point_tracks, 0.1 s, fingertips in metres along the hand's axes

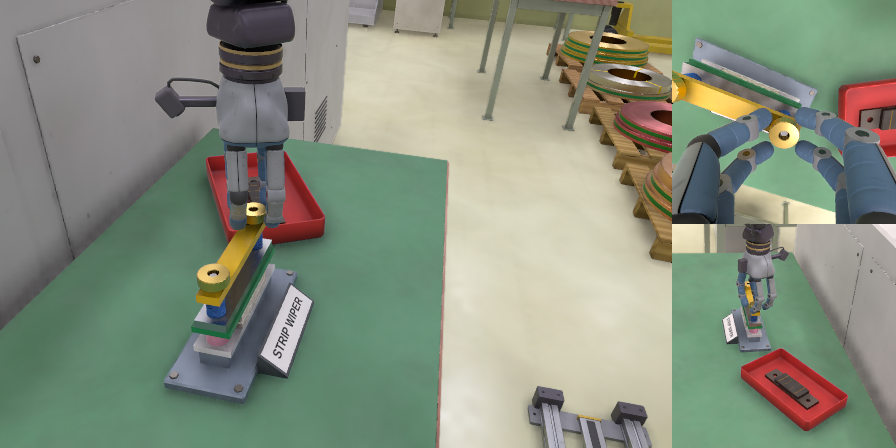R -92 -19 586, -7 84 53, -23 -54 81, 21, tips 18 -18 147, 18 18 146, -18 19 147, -18 -19 147. Base. Camera 433, 6 -84 -54
0: (250.8, 102.5, 0.522)
1: (254.2, 215.7, 0.570)
2: (250.6, 197.1, 0.603)
3 thumb: (0.018, -0.018, 0.147)
4 index: (0.018, 0.018, 0.146)
5 middle: (-0.018, 0.019, 0.147)
6 ring: (-0.018, -0.019, 0.147)
base: (0.000, 0.000, 0.000)

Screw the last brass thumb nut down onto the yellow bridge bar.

0: (250.4, 102.6, 0.522)
1: (262.9, 214.0, 0.574)
2: (242.3, 198.6, 0.599)
3 thumb: (0.019, -0.019, 0.147)
5 middle: (-0.018, 0.018, 0.147)
6 ring: (-0.018, -0.019, 0.146)
